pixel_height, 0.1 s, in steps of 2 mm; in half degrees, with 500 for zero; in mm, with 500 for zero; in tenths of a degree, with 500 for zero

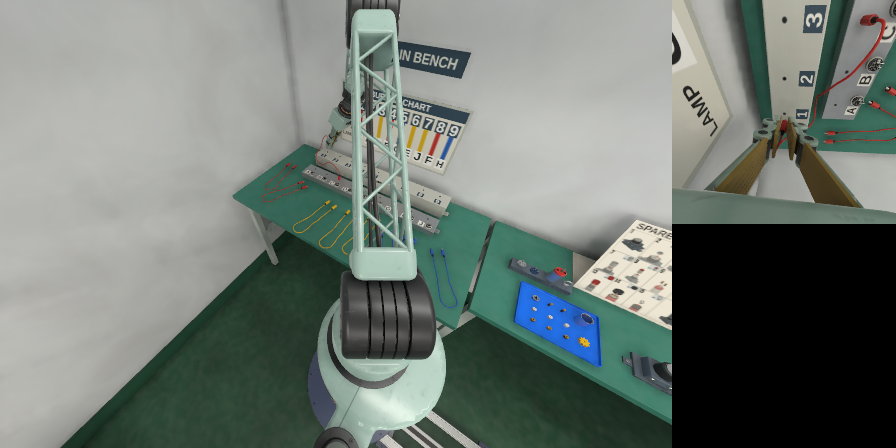R -32 707 1168, -34 89 30, -66 -1 -75, 13. Base. Camera 1648, 0 78 63, 100 0 0

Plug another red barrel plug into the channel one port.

R329144465501500500488 B500500500
